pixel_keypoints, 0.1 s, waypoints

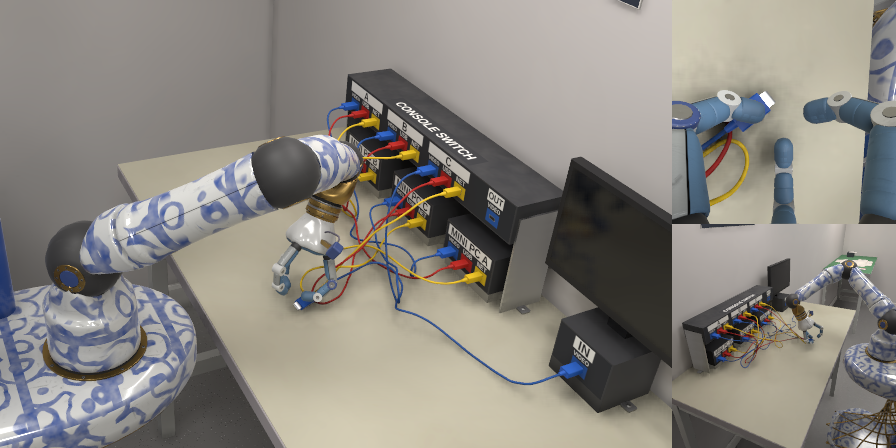R -81 125 1446, -37 92 13, -93 -37 0, 37, tips 0 -26 132, 23 13 132, -23 13 133. Base. Camera 909, 7 -84 -53

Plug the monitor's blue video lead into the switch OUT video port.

R479508498467610498441594498t500501500i500500500m500500500 B500500501
